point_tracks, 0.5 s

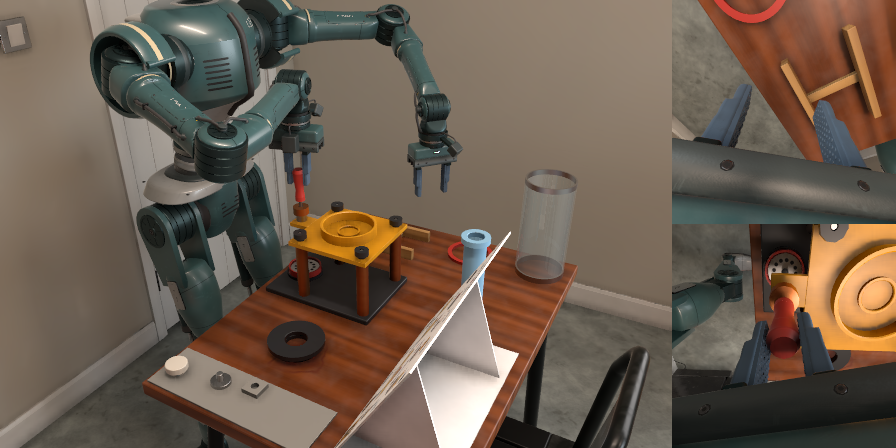R -82 -100 1372, 3 88 47, 96 11 -27, 26. L 236 -87 1547, 4 88 48, -96 17 -23, 58. Base. Camera 818, -4 -88 -47
0: (294.4, 125.4, 1.315)
1: (287.9, 176.5, 1.378)
2: (307.4, 178.4, 1.365)
10: (431.7, 142.5, 1.490)
11: (415.4, 190.4, 1.538)
12: (444.5, 185.4, 1.556)
base: (0.000, 0.000, 0.000)

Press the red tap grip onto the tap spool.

0: (294.9, 133.1, 1.323)
1: (290.7, 183.8, 1.384)
2: (305.5, 185.3, 1.375)
10: (431.7, 142.6, 1.489)
11: (415.4, 190.5, 1.538)
12: (444.5, 185.5, 1.556)
